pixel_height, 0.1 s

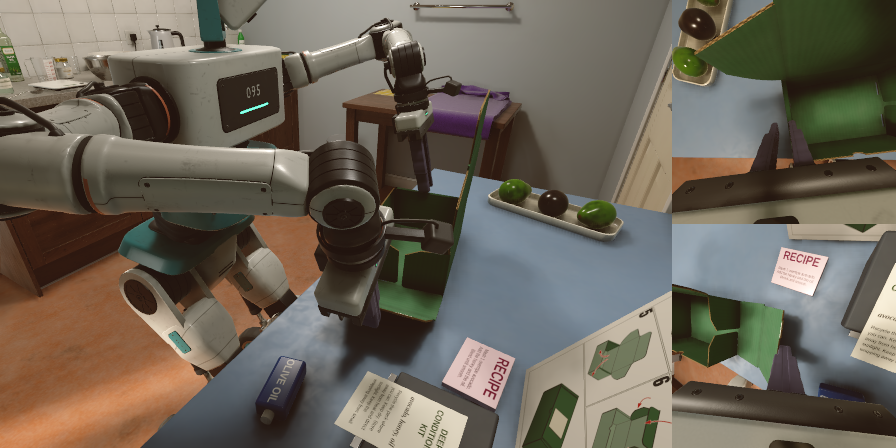R 51 369 411, 17 91 37, -35 41 -84, 0. L 200 331 796, 25 97 -6, -40 4 -92, 20. Base. Camera 438, 0 48 88, 100 -1 0

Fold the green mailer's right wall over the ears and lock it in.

R374288096509502491515 L423189092505500499501 B500500500
